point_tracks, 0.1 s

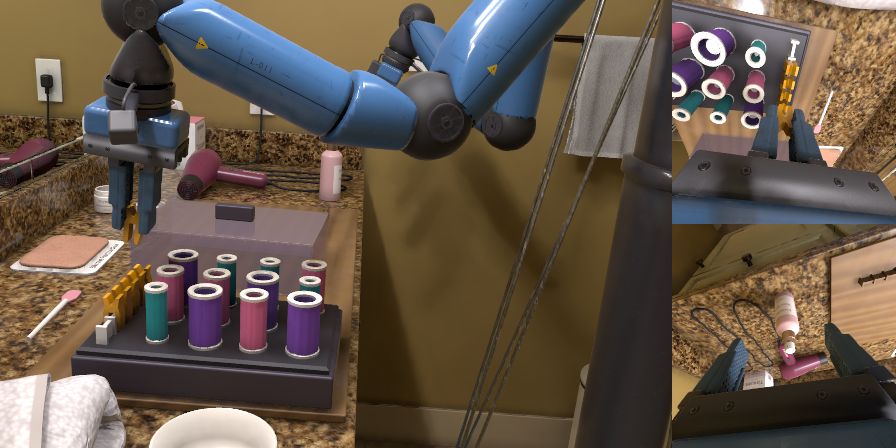R 71 -236 1478, -44 84 32, -16 28 -95, 94. L -219 -8 731, -16 89 42, -98 -19 1, 18. Base. Camera 399, 6 -95 -29
0: (392.8, 66.0, 1.440)
1: (370.1, 112.6, 1.532)
2: (364.4, 119.4, 1.425)
10: (137.7, 109.9, 0.681)
11: (116.2, 212.8, 0.731)
12: (150.5, 219.3, 0.731)
base: (0.000, 0.000, 0.000)

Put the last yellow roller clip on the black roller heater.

0: (392.7, 65.9, 1.440)
1: (370.0, 112.5, 1.533)
2: (364.3, 119.3, 1.425)
10: (108.7, 135.2, 0.646)
11: (95.8, 243.0, 0.697)
12: (124.3, 247.5, 0.697)
